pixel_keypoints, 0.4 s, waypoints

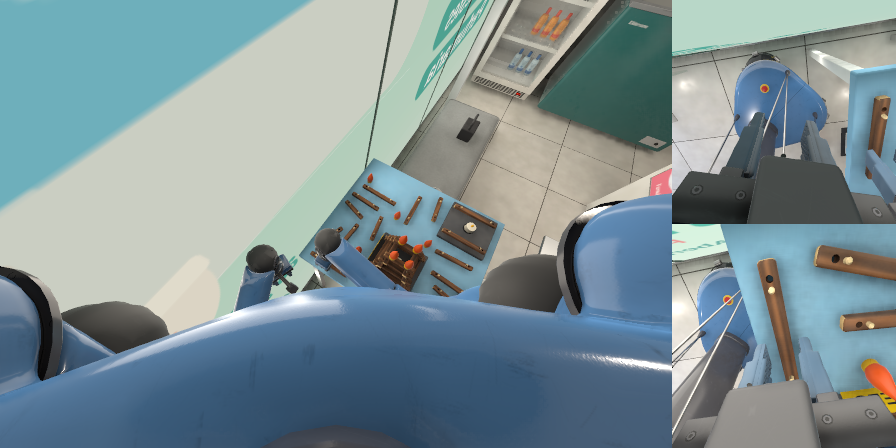R -23 143 835, 0 42 91, 56 -75 35, 33. L -186 182 770, 0 41 91, 80 -54 25, 42. Base. Camera 860, 0 -42 -91

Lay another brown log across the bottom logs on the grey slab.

R492545531489567527497550527 L437565500 B500500500
